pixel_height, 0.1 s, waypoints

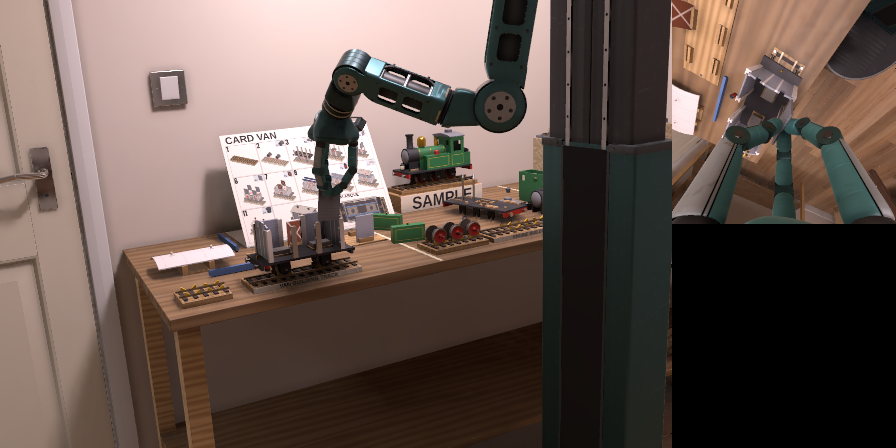R -28 249 1331, -13 99 4, 41 9 -91, 3, tips 0 -11 154, 8 5 153, -8 5 152. Base. Camera 436, -2 24 97, 100 7 0

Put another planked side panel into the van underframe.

R330188185501501500497t500508497i494498498m503498498 B499500499
